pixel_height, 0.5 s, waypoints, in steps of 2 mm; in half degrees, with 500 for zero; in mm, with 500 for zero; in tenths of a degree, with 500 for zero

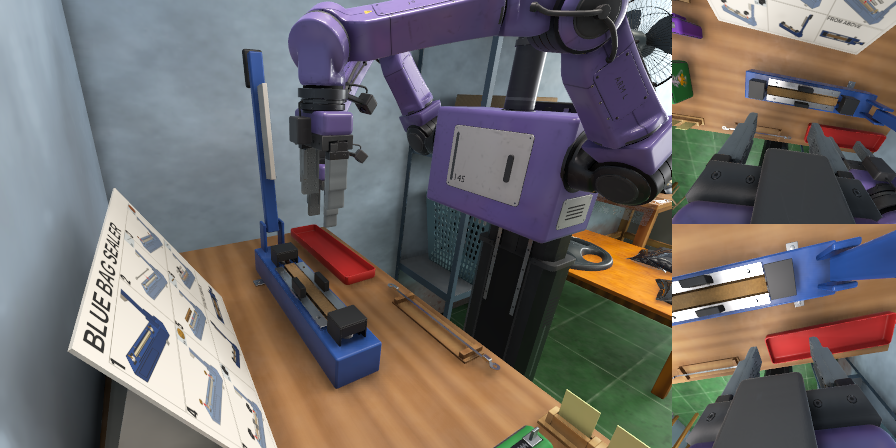R -24 266 715, 0 100 0, -49 0 87, 70. L -18 151 507, 0 100 0, -49 0 87, 73. Base. Camera 1231, 1 37 93, 100 -3 0

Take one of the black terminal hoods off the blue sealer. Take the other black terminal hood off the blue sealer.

R295230469500501500490 L354285469500500500487 B500500500
